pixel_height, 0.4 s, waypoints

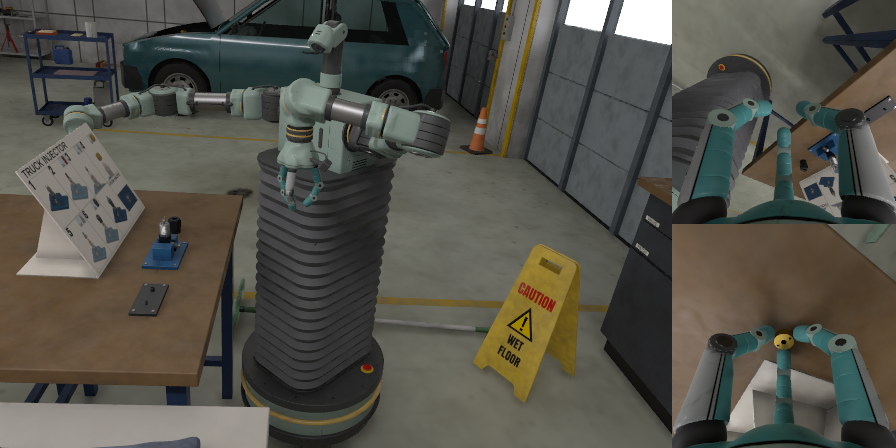R -729 696 1565, 2 100 -3, 100 -2 3, 26, tips 0 -21 147, 18 11 147, -19 11 147. L -53 487 1154, 0 100 0, -27 0 -96, 33, tips 0 24 146, 21 -12 147, -22 -13 147. Base. Camera 711, 4 42 91, 100 -8 0

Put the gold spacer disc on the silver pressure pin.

R087195014500500500479t500503500i497498500m503499500 L295200224500500500501t500500500i500500500m500500500 B500500500
